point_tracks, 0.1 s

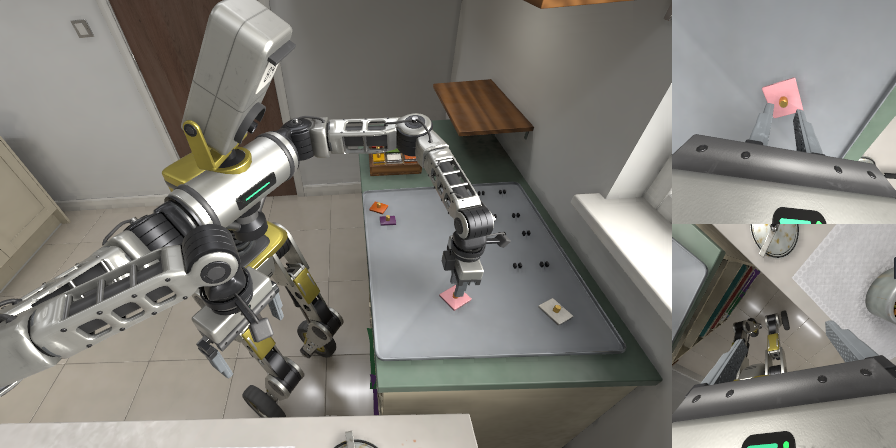R -139 192 567, 8 73 67, -57 59 -57, 110. L 295 149 831, 8 73 67, -1 68 -74, 29. Base. Camera 753, -8 -73 -67
0: (230.4, 295.7, 0.486)
1: (277.6, 309.8, 0.604)
2: (221.5, 371.2, 0.529)
10: (464.7, 250.9, 0.751)
11: (458.8, 292.7, 0.813)
12: (453.7, 276.4, 0.850)
base: (0.000, 0.000, 0.000)

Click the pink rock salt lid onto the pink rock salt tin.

0: (230.5, 295.8, 0.486)
1: (277.6, 309.8, 0.604)
2: (221.5, 371.3, 0.530)
10: (464.6, 253.1, 0.758)
11: (458.7, 294.4, 0.820)
12: (453.7, 278.2, 0.857)
